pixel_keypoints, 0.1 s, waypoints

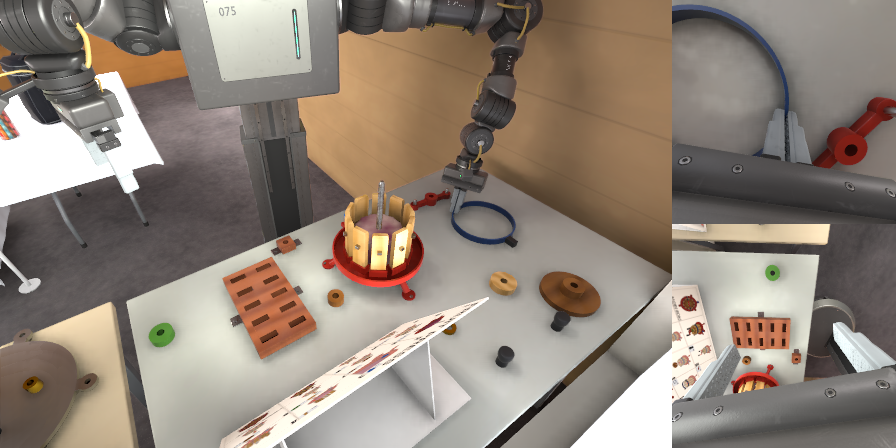R -354 -87 557, 3 76 65, -73 -43 53, 110. L 350 -46 1028, -10 87 49, -83 -34 43, 2. Base. Camera 669, -3 -76 -65

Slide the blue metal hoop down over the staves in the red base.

R242306502296442500266397504 L629416497616472495620474499 B500500500
